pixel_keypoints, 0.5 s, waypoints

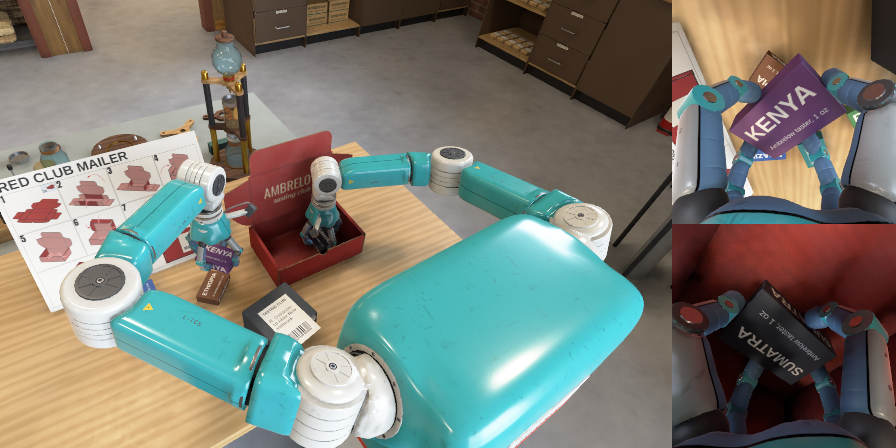R -42 36 1140, -9 70 71, -53 -64 56, 77, tips 0 -49 123, 31 0 122, 0 42 123, -33 0 122. L -265 70 935, -8 70 71, 95 27 -16, 75, tips 0 47 123, 33 0 122, 0 -41 123, -31 0 122. Base. Camera 861, 8 -70 -71

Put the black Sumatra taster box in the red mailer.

R486470500495540496474498504t500494500i519500501m500510500r483500501 L372487500396554501363538499t500492499i497501499m499512498r501500500
